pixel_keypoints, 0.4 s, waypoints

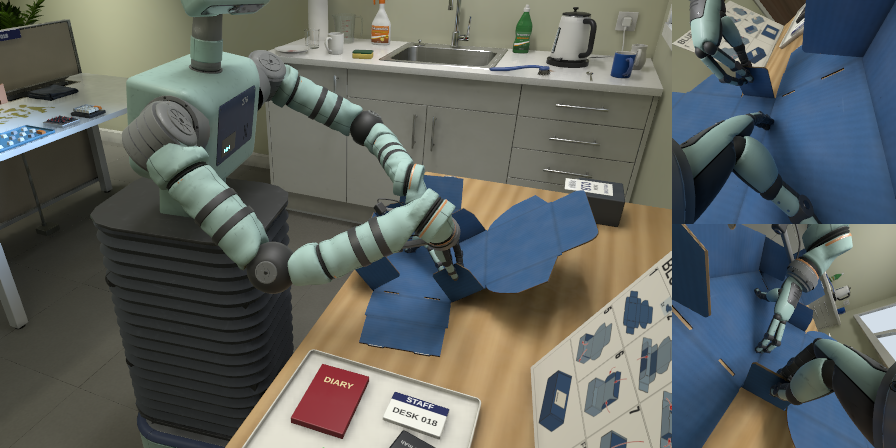R 232 95 1048, 31 87 38, 34 -47 81, 0, tips 11 31 105, 18 41 105, 3 44 104. L 201 99 1199, 2 89 46, -47 -40 79, 81, tips 14 31 89, 18 -110 89, 6 -110 91. Base. Camera 658, -1 -88 -48

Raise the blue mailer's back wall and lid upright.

R574503521596583516598574515t506514494i499493497m500498499 L592499503575552504602584505t500498502i500501500m496510506 B500500500
